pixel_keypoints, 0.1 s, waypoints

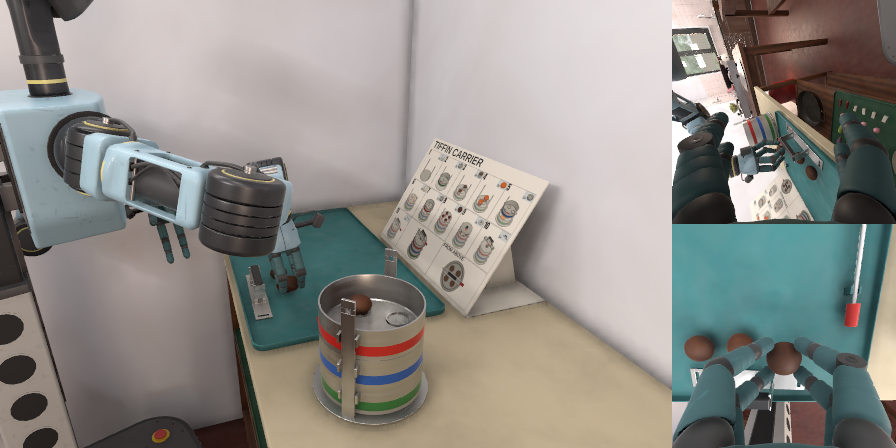R -93 113 938, 14 90 42, 31 36 -88, 19, tips 19 -18 131, 19 18 131, -19 18 130, -19 -18 131. L -368 30 1033, 39 70 -60, 0 65 76, 112, tips 19 66 131, 19 -66 131, -19 -66 131, -19 66 131. Base. Camera 523, -1 -93 -38

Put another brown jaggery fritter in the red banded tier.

R451468392460552397464564399t500500499i500498499m500498499r500503499 L326465500343545500326490500m500500500
